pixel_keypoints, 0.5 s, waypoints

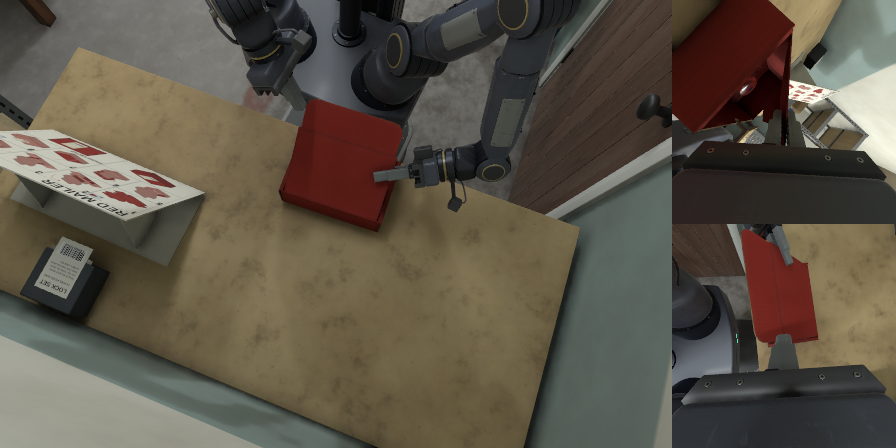R -73 -233 889, 36 53 77, -38 84 -39, 0. L 93 -102 971, -96 11 27, -21 35 -91, 7. Base. Camera 1049, 1 -26 -97

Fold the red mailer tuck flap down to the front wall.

R511250475524323484521335483 L600415501542429504544425498 B500500500
